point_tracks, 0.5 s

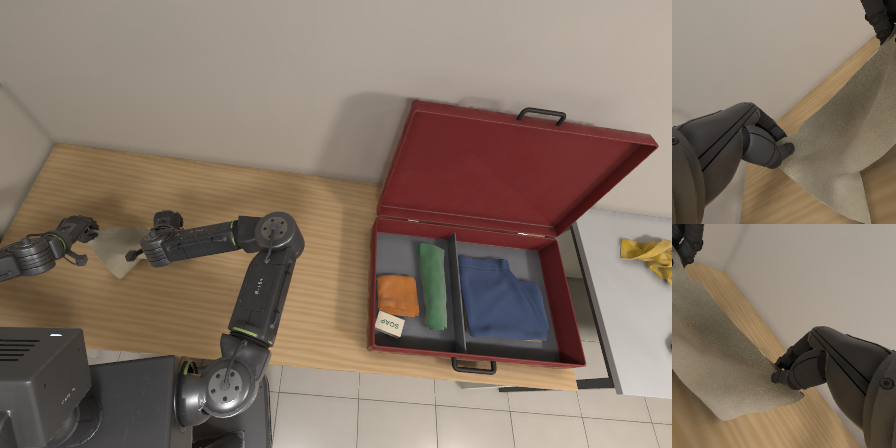R -479 14 1007, -17 26 95, -25 -94 21, 0, tips 13 32 105, 19 43 106, 3 41 106, -11 38 103, -23 40 92. L -671 28 976, -10 26 96, -8 96 -27, 0, tips 15 -39 101, 13 -51 105, 3 -48 105, -11 -44 102, -23 -45 92. Base. Camera 1965, 12 -44 -89
0: (154.7, 216.3, 0.893)
1: (168.3, 231.3, 1.005)
2: (167.3, 224.7, 1.009)
3: (0.013, 0.032, 0.105)
4: (0.019, 0.043, 0.106)
5: (0.003, 0.041, 0.106)
6: (-0.011, 0.038, 0.103)
7: (-0.023, 0.040, 0.092)
10: (66.2, 221.5, 0.861)
11: (92.5, 236.5, 0.974)
12: (94.4, 229.6, 0.979)
13: (0.015, -0.039, 0.101)
14: (0.013, -0.051, 0.105)
15: (0.003, -0.048, 0.105)
16: (-0.011, -0.044, 0.102)
17: (-0.023, -0.045, 0.092)
base: (0.000, 0.000, 0.000)

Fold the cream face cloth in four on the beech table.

0: (170.2, 213.9, 0.852)
1: (182.2, 227.4, 0.966)
2: (180.8, 220.3, 0.969)
3: (0.018, 0.067, 0.086)
4: (0.015, 0.022, 0.095)
5: (0.004, 0.031, 0.100)
10: (76.5, 219.8, 0.819)
11: (103.3, 232.7, 0.934)
12: (104.9, 225.4, 0.938)
13: (0.017, -0.060, 0.089)
14: (0.016, -0.032, 0.098)
15: (0.004, -0.040, 0.101)
